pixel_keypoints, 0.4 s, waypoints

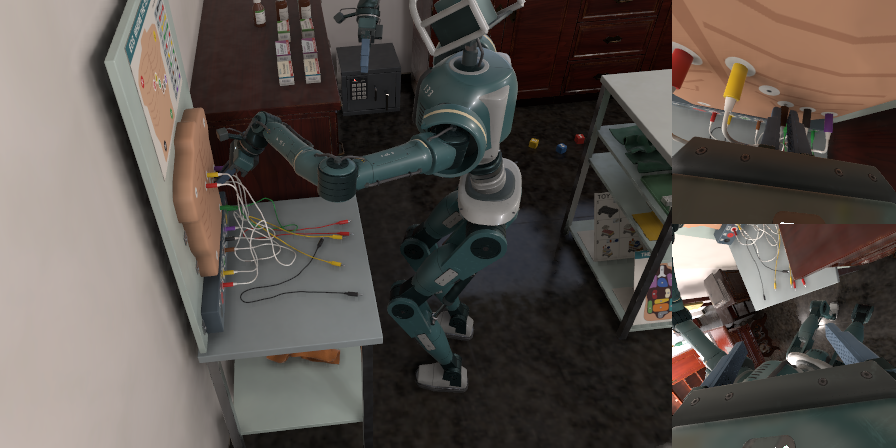R 81 -453 1740, -6 99 11, 5 -11 99, 110. L -308 -122 1635, -64 60 47, -9 -67 73, 11. Base. Camera 2028, -4 -73 -68

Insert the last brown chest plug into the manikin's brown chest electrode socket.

R529198499527258500527268500 L406388500379428497380435502 B501500500
